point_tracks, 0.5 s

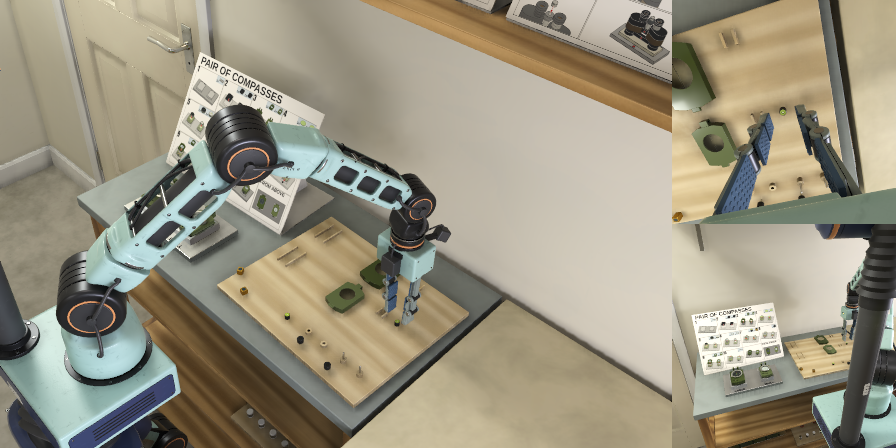R 127 167 1469, -2 76 65, 69 48 -54, 34. Base. Camera 1147, 2 -76 -65
0: (403.4, 263.3, 1.391)
1: (388.6, 299.4, 1.484)
2: (408.6, 314.2, 1.455)
base: (0.000, 0.000, 0.000)

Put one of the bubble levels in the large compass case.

0: (401.8, 272.0, 1.407)
1: (390.3, 309.5, 1.496)
2: (403.9, 319.7, 1.475)
